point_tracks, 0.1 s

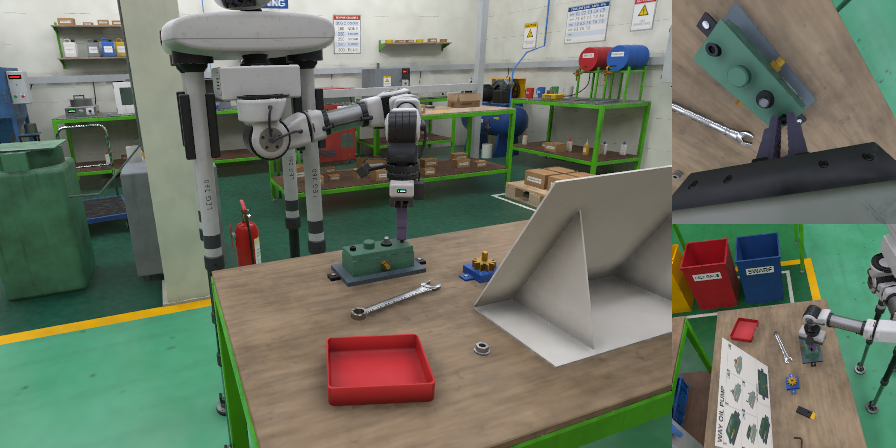R 141 19 998, 3 95 32, 15 -32 94, 10. Base. Camera 414, -3 -95 -31
0: (401.3, 177.0, 0.960)
1: (400.5, 234.0, 0.984)
2: (400.8, 229.3, 1.013)
base: (0.000, 0.000, 0.000)

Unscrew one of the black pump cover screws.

0: (401.5, 175.9, 0.960)
1: (403.2, 232.0, 0.989)
2: (398.8, 229.1, 1.007)
